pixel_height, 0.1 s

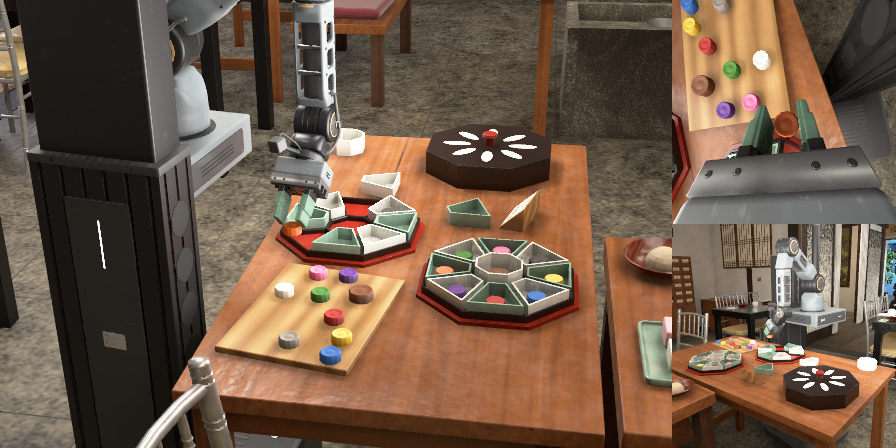R -97 736 1611, -26 70 -66, -93 1 37, 32. Base. Camera 834, -1 42 91, 100 2 0

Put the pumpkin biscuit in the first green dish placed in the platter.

R296201097500493500498 B500500500
